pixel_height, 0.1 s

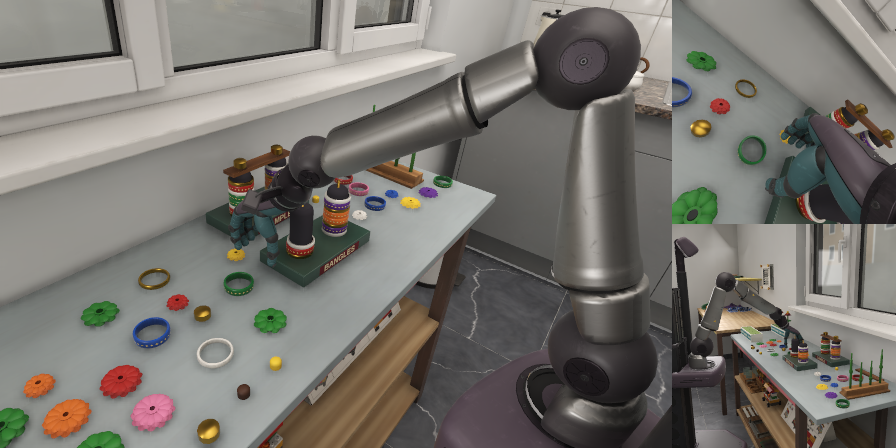R -109 467 640, 0 100 0, -80 0 60, 64, tips 15 7 125, 21 86 126, 4 87 126, -12 87 122, -27 89 109. Base. Camera 536, 4 53 85, 100 -8 0

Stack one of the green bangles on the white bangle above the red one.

R237265049501497500501t500500500i500500500m500500500r500500500l499499500 B500500500
